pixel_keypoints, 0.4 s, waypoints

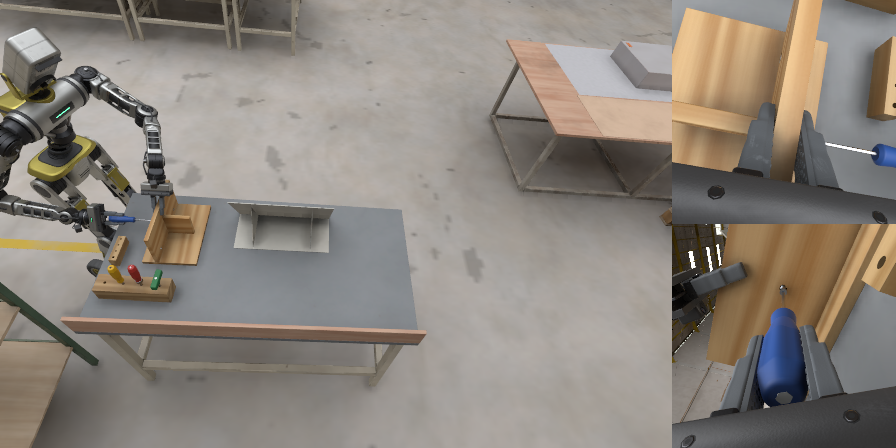R -907 -21 1606, 99 6 10, -9 93 37, 27. L -730 -49 1563, -7 96 28, -100 -5 -8, 16. Base. Camera 1437, 10 -60 -79

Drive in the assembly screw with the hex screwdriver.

R258489500287488502289495498 L321441505320483507325483506 B500500500
